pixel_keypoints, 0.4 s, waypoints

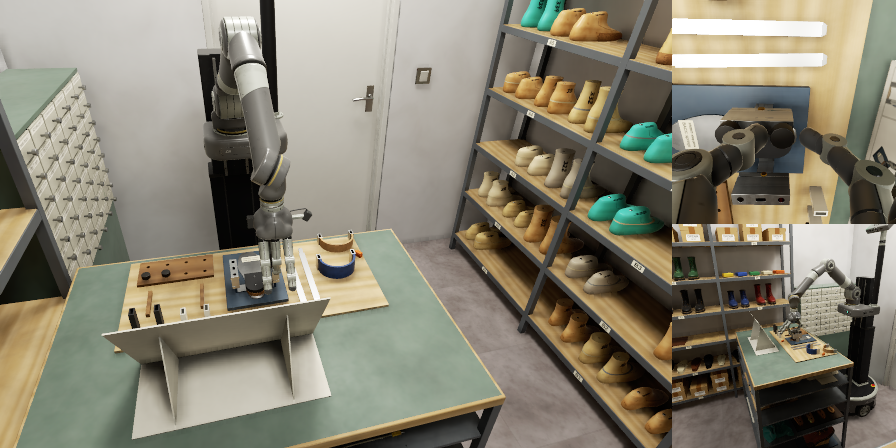R -168 103 1168, -4 84 54, 24 54 -81, 31, tips 0 -28 176, 30 125 157, 0 26 178, -30 123 158. Base. Camera 858, 4 -84 -55

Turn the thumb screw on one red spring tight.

R437500500432550490445558511t500501500i500500500m500499500r500502498 B500500500
